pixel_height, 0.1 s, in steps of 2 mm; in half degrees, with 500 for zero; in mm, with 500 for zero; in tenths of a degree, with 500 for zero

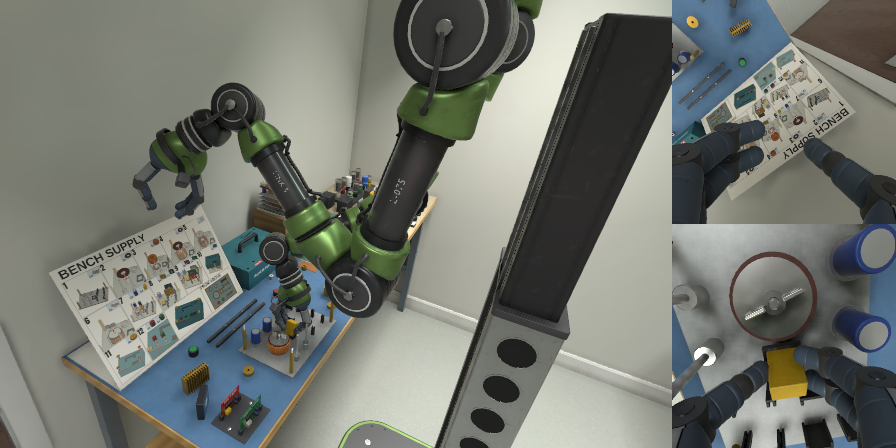R -58 716 763, -5 100 4, -87 -6 49, 20, tips 0 -19 145, 12 16 146, -12 21 147. L -289 314 628, -35 93 13, -89 -29 -36, 31, tips 0 25 145, 12 -23 146, -12 -23 146. Base. Camera 1556, 4 46 89, 100 -9 0

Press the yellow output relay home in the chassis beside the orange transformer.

R290325420500500500484t500537476i500473486m500467484 L166204621500500500499t500500500i500500500m500500500 B500500500
